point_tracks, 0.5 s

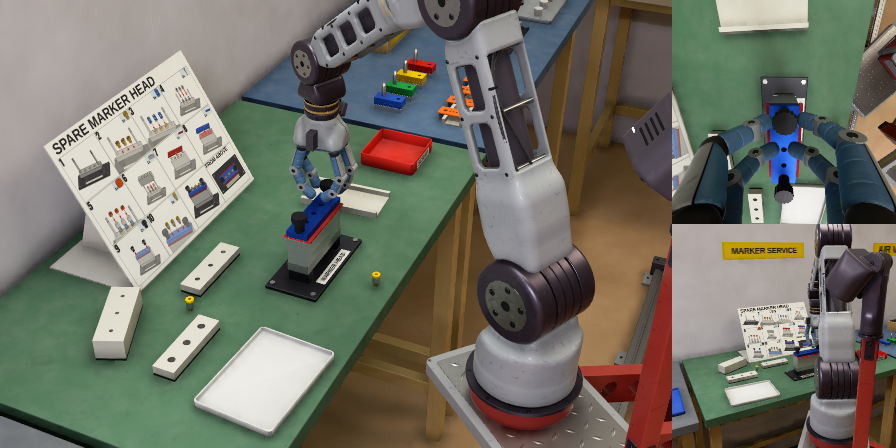R -23 -63 1761, 1 83 55, 92 21 -33, 26, tips 18 -20 146, 18 22 148, -18 12 145, -18 -14 145. Base. Camera 1078, 0 -83 -56
0: (321.0, 127.5, 1.694)
1: (310.2, 184.8, 1.768)
2: (333.9, 189.9, 1.753)
3: (0.018, -0.020, 0.146)
4: (0.018, 0.022, 0.148)
5: (-0.018, 0.012, 0.145)
6: (-0.018, -0.014, 0.145)
base: (0.000, 0.000, 0.000)

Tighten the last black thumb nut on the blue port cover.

0: (332.8, 126.5, 1.698)
1: (323.0, 191.8, 1.749)
2: (343.1, 180.6, 1.781)
3: (0.018, -0.023, 0.146)
4: (0.018, 0.025, 0.147)
5: (-0.018, 0.019, 0.145)
6: (-0.018, -0.020, 0.146)
